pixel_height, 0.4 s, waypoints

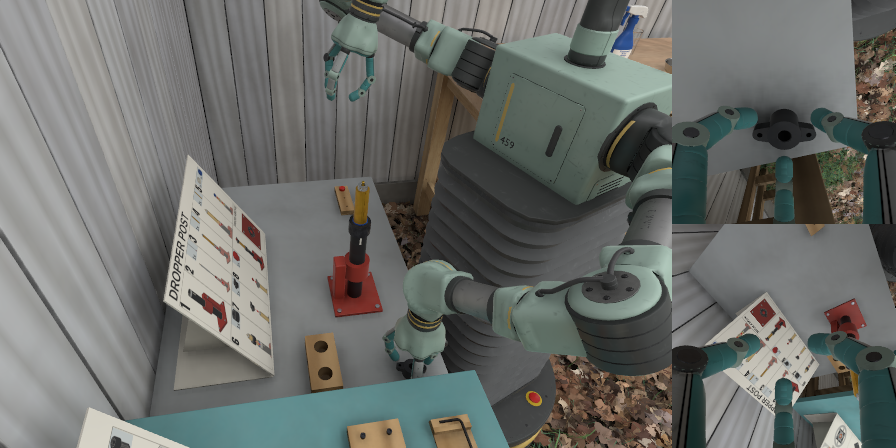R 15 389 874, -29 95 -8, 56 10 -82, 50, tips 0 -33 146, 29 16 146, -29 16 146. L 169 770 462, 0 100 0, 91 0 40, 56, tips 0 36 147, 31 -18 147, -31 -18 147. Base. Camera 799, 2 66 75, 100 -3 0

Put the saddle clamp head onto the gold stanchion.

R337089410500500500499t500500500i500500500m500500500 L411366024500500500493t500495500i495502500m504502500 B500500500
